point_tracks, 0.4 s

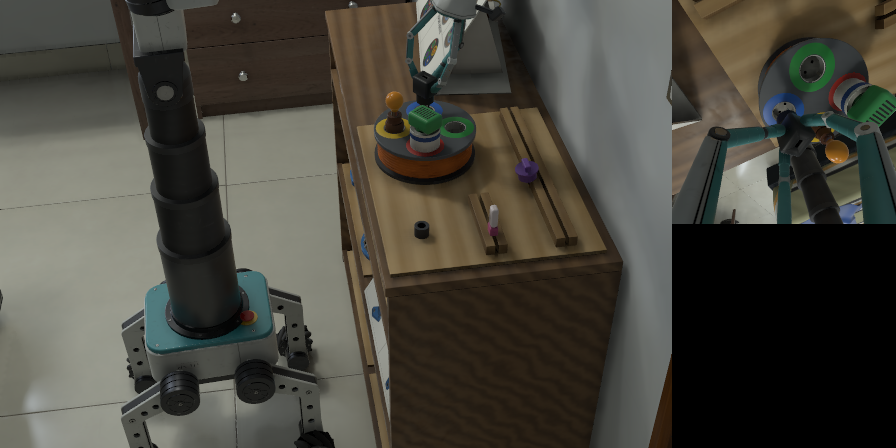R 186 -283 1933, -24 81 54, -71 23 -66, 28, tips 0 -4 197, 26 15 199, -23 14 199. Base. Camera 1174, -5 -76 -64
0: (447.7, 23.2, 1.869)
1: (437.1, 77.5, 1.949)
2: (421.3, 80.8, 1.917)
3: (0.000, -0.004, 0.197)
4: (0.026, 0.015, 0.199)
5: (-0.023, 0.014, 0.199)
base: (0.000, 0.000, 0.000)

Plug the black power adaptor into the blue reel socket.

0: (447.5, 26.1, 1.878)
1: (434.5, 81.4, 1.951)
2: (423.4, 83.1, 1.929)
3: (0.001, 0.010, 0.192)
4: (-0.007, 0.002, 0.188)
5: (0.009, 0.002, 0.188)
